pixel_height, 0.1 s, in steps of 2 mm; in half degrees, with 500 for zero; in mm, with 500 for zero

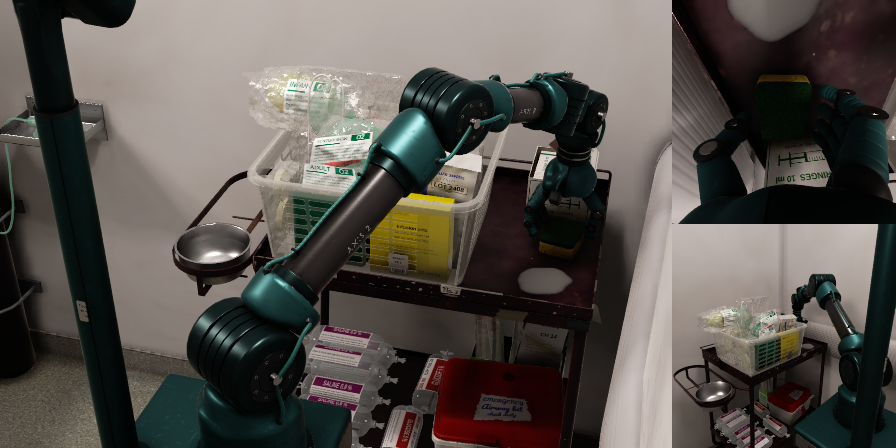R 408 937 1525, 1 100 7, -89 -3 45, 79, tips 0 -50 144, 35 48 146, 12 48 146, -12 48 146, -35 48 146. Camera 1822, -1 52 85, 100 2 0

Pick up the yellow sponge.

R563224442499502505501t500499500
